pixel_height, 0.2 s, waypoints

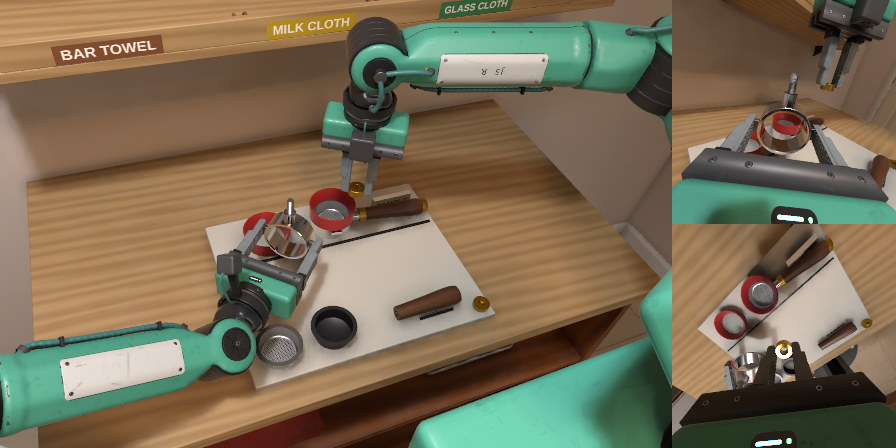R 78 569 614, 0 100 -2, 99 0 -15, 23. L -20 640 562, 36 1 93, 93 -1 -36, 81. Base. Camera 759, 6 73 68, 100 -8 0

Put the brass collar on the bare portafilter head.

R331173222500500500477 L287237119500500500490 B500500500
